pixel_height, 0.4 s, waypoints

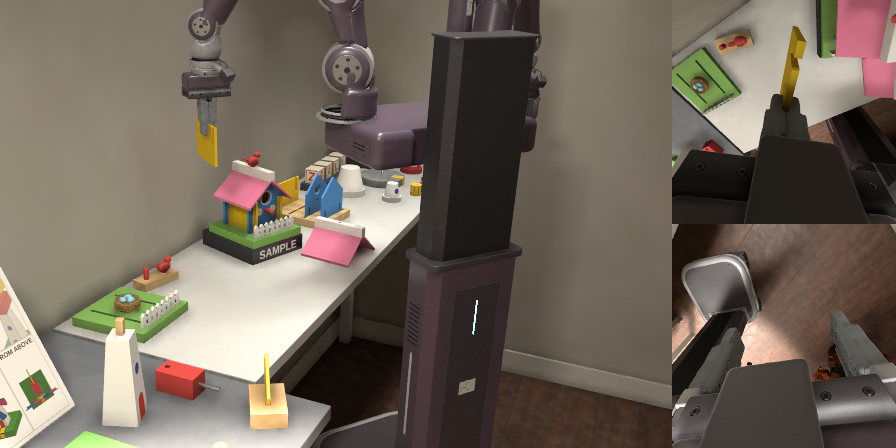R 510 439 2065, 0 100 1, 86 -1 51, 94. L -265 393 1662, 1 100 2, 88 -2 48, 5. Base. Camera 734, 1 34 94, 100 -4 0

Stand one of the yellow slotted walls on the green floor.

R515123295 L162142341498460501495 B500500500
